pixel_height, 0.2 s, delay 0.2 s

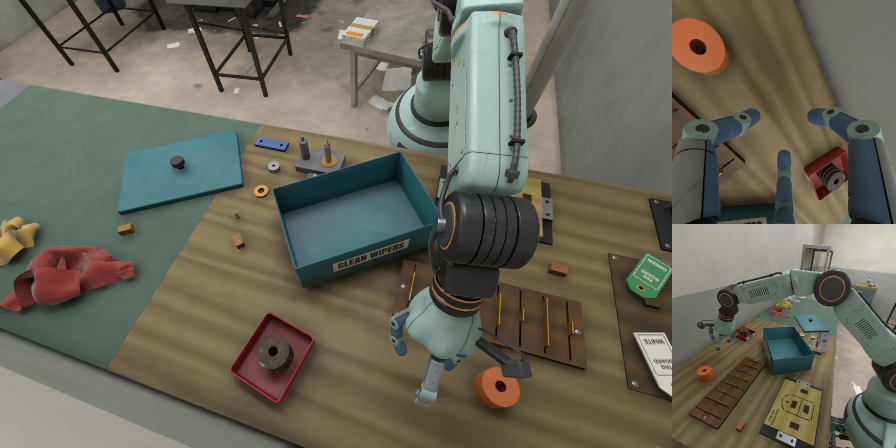R 97 513 77, -13 92 -36, -96 -21 -17, 62, tips 0 -39 146, 34 19 146, -34 20 146. Base. Camera 619, -5 84 54, 100 6 0

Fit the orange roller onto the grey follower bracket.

R493376108502490498501t500500500i500500500m500500500 B500500500
